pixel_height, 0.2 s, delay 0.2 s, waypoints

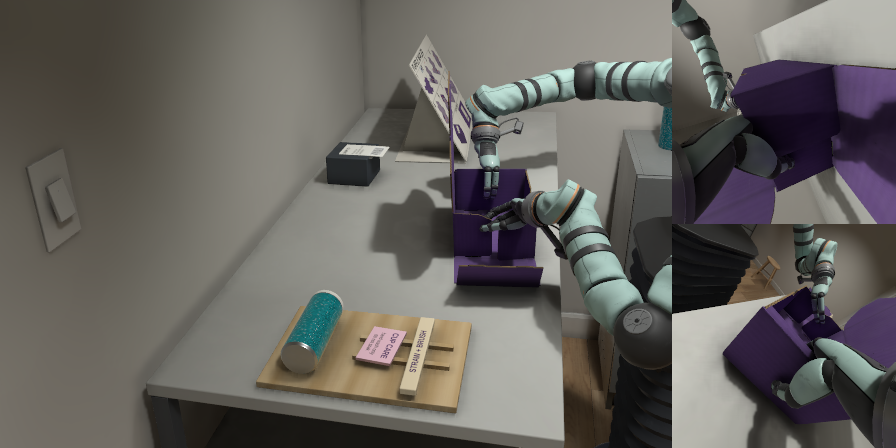R 313 622 1468, -1 100 -2, -15 -2 -99, 5, tips 13 34 101, 17 51 104, 4 52 103. L 258 597 1238, -81 54 23, -23 7 -97, 0, tips 9 -36 103, 18 -45 105, 4 -46 106. Base. Camera 666, -2 42 91, 100 5 0

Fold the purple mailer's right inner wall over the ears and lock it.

R489195036498500499496t502515494i500486495m500494499 L484228067499500500500t505471483i498520488m500514492 B500500500
